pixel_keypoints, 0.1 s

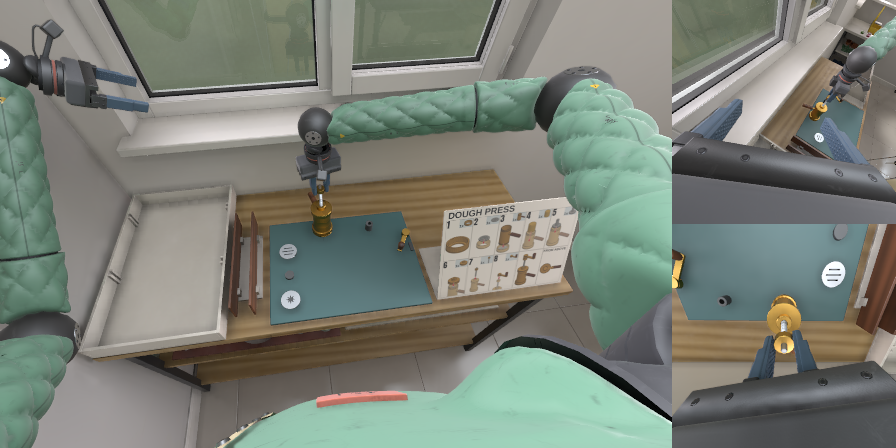R -46 -102 871, 0 60 80, -93 29 -22, 25. L -448 -293 672, 72 -7 69, 54 69 -48, 110. Camera 849, 0 -60 -80

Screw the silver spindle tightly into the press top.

R481400505487448498480447511 L229283500307325500294284500
